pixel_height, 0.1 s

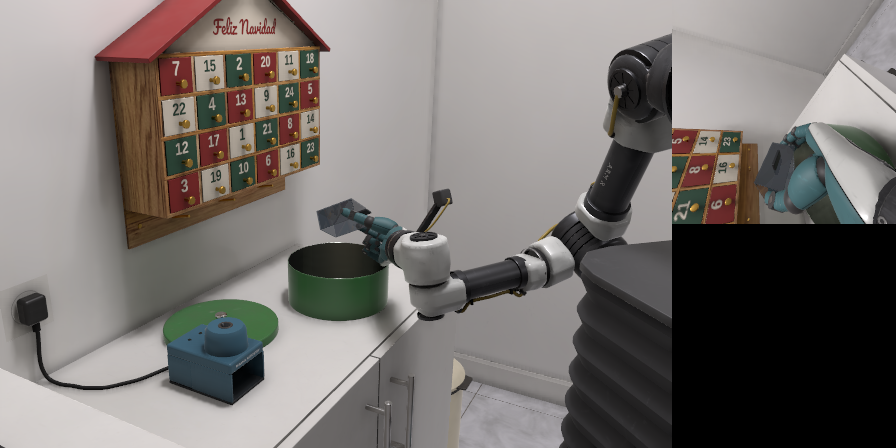R 40 342 1103, -79 -21 58, 43 49 76, 63, tips 15 8 125, 24 86 125, 6 86 125, -11 43 56, -22 42 51. Camera 515, 0 30 95, 100 -1 0

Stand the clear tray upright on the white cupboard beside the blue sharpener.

R354217173486501503485t501516499i500492500m500493499r500500500l500500500
